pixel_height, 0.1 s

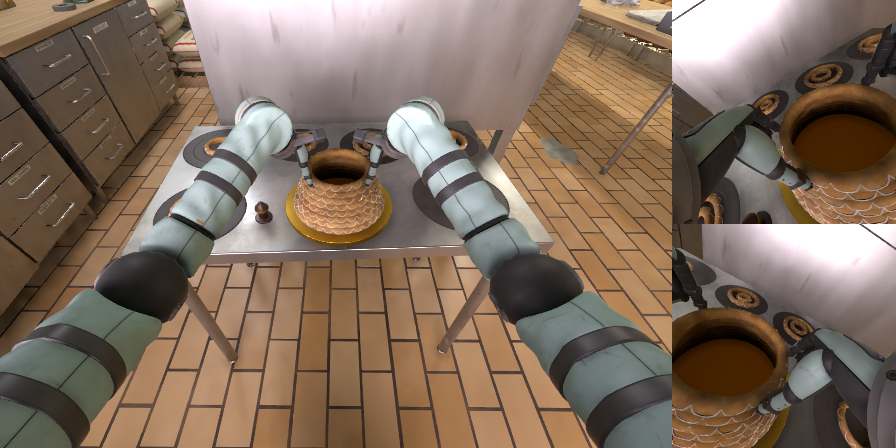R 72 395 546, -31 95 5, 13 -1 99, 49, tips 10 -3 105, 10 81 106, 5 37 56. L -60 395 546, 32 95 5, 13 1 -99, 50, tips 11 3 105, 10 -82 106, 5 -37 57. Base. Head 0 33. Camera 517, 0 72 69, 100 0 0

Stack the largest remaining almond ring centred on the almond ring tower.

R368168122500499500489t503506501i503496501m500500499 L307168122500500500485t502497500i500502500m500500498 B500500500
